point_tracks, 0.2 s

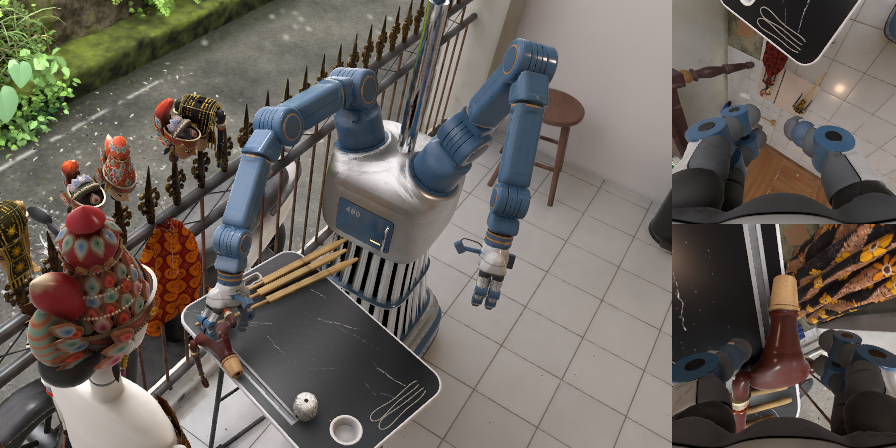R -264 250 1629, -10 96 25, -77 8 -63, 62, tips 0 -43 116, 15 41 117, -15 41 117. L 331 153 1514, -19 93 31, 13 -29 95, 19, tips 0 11 116, 15 -31 120, -15 -30 121. Camera 2086, 11 -72 -68
0: (228.9, 279.4, 1.599)
1: (240.3, 323.2, 1.655)
2: (210.7, 329.2, 1.603)
3: (0.000, -0.043, 0.116)
4: (0.015, 0.041, 0.117)
5: (-0.015, 0.041, 0.117)
10: (496.6, 241.9, 1.476)
11: (481.6, 287.7, 1.532)
12: (482.9, 294.5, 1.495)
13: (0.000, 0.011, 0.116)
14: (0.015, -0.031, 0.120)
15: (-0.015, -0.030, 0.121)

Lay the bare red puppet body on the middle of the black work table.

0: (228.1, 283.5, 1.603)
1: (238.7, 327.3, 1.657)
2: (210.7, 333.0, 1.608)
3: (0.000, -0.039, 0.116)
4: (0.015, 0.038, 0.117)
5: (-0.015, 0.038, 0.117)
13: (0.000, 0.012, 0.116)
